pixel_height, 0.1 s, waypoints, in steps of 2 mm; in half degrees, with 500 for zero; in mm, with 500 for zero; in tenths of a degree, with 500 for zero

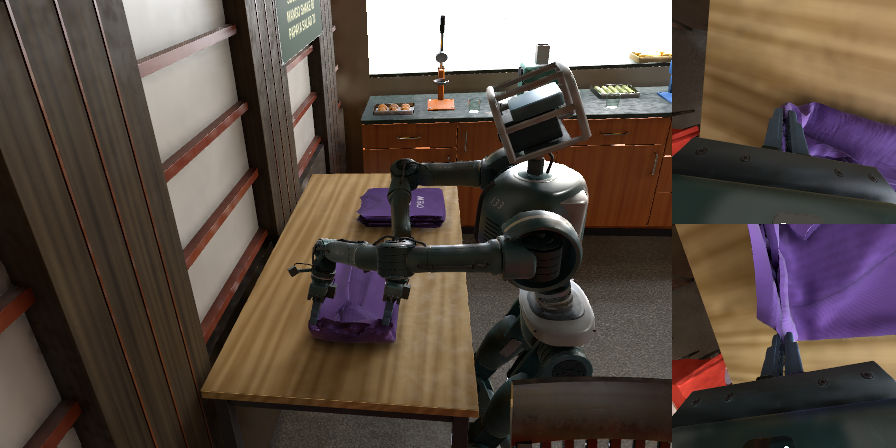R 72 926 1177, -25 94 -24, 12 27 95, 4. L -132 929 1205, -26 93 -25, 12 29 95, 6. Base. Camera 1811, -3 46 89, 100 7 0

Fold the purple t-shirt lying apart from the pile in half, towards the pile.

R385319442500500500496 L313318441500500500499 B500475500
